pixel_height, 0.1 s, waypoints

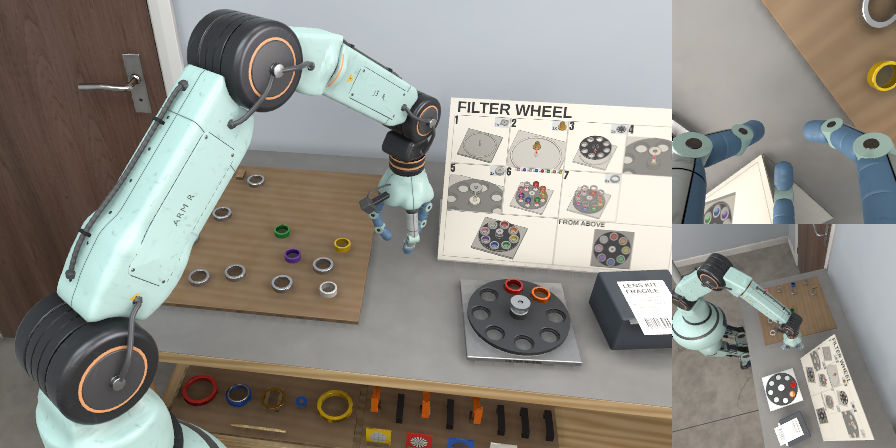R 105 753 892, 0 100 -1, -19 1 98, 40, tips 0 -28 147, 24 14 146, -24 14 147. Base. Camera 829, -1 63 78, 100 2 0

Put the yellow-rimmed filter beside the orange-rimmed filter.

R363225076500505501501t500500500i500500500m500500500 B499500500
